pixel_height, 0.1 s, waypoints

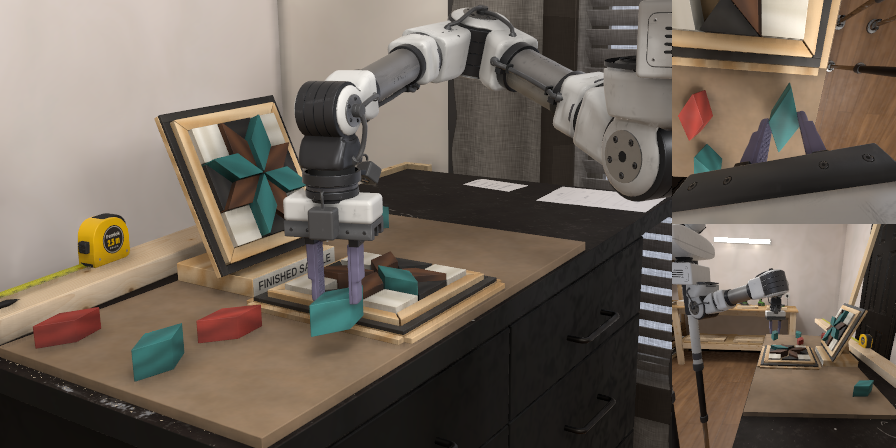R -12 365 1074, 1 100 0, 94 -1 -34, 37. Base. Camera 460, -1 25 97, 100 4 0

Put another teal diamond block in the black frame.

R338262114500501500492 B500500500
